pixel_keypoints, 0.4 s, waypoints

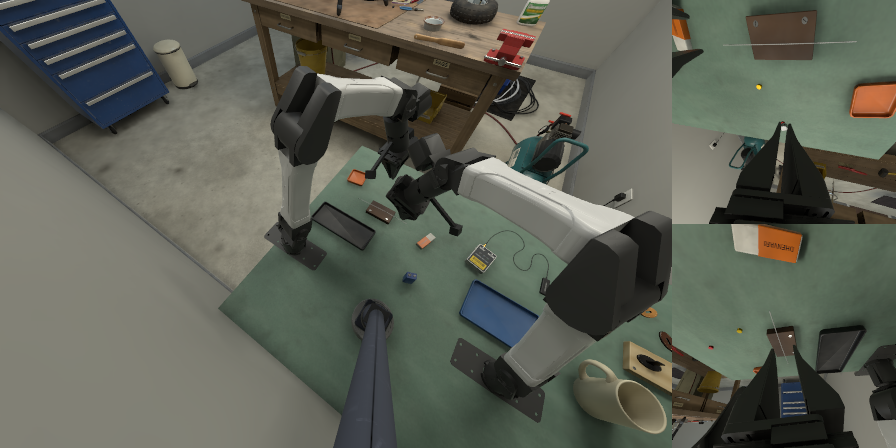R 201 -28 648, -30 21 93, -55 76 -35, 24. L 175 -151 699, 33 43 84, -65 -55 53, 9. Camera 628, 0 -49 -87

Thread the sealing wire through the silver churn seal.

R586460562564472551558487552 L556357492564409465568412465
